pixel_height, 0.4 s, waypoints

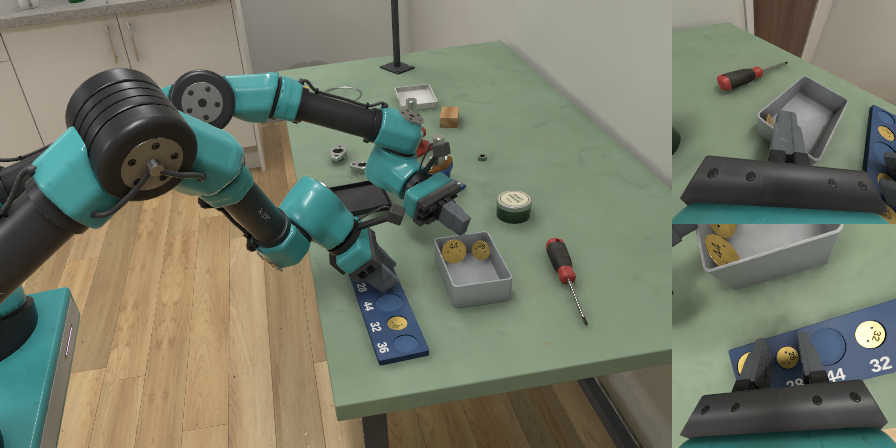R 21 693 863, 60 80 3, 5 1 -100, 34. L 163 655 944, 61 28 -74, -77 1 -64, 0. Camera 726, -5 56 83, 100 9 0

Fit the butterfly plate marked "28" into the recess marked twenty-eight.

R383257069500500500540 L460223068502500503501
